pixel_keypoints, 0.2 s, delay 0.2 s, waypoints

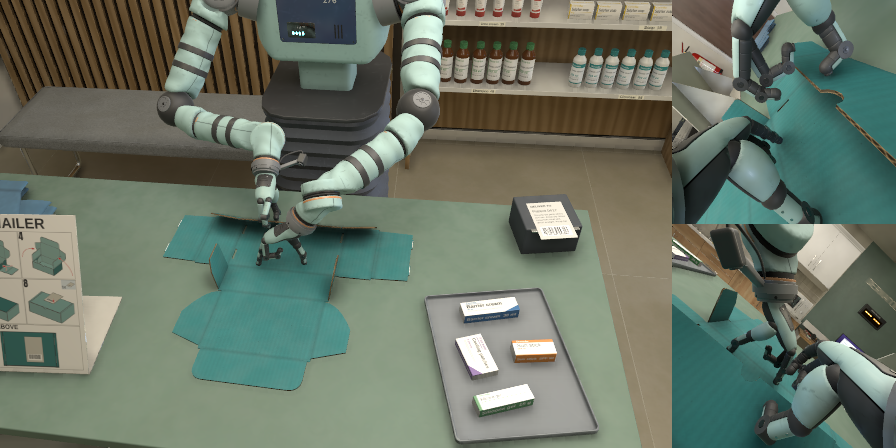R -143 4 1384, 10 95 31, -18 32 -93, 26, tips 17 12 90, 13 65 91, 6 37 62. L -121 81 1352, 3 80 60, 100 -2 -2, 61, tips 12 11 102, 13 -87 104, 5 -37 62. Base. Camera 967, -4 -75 -67

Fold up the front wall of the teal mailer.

R429417501439490502432500497t500498501i499504500m500500500 L440495507460560507430561507t505493502i504512503m500500500 B500500500
